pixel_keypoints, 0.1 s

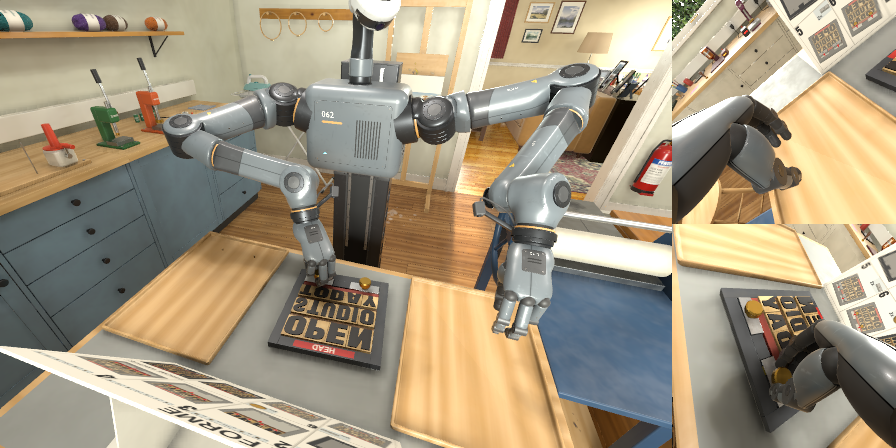R -39 115 718, -8 75 65, 42 62 -66, 20, tips 17 29 123, 25 65 124, 6 64 124, -13 42 57. L 296 164 536, -2 84 55, 31 -52 80, 39, tips 16 -18 124, 26 -74 125, 6 -74 125, -13 -40 66. Base. Camera 538, 2 -84 -55

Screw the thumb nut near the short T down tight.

R482517497483565493482576504t501510497i500494499m500495498r500501499 L687559500661619496665652504t500500500i500500500m500500500r500500500 B500500500
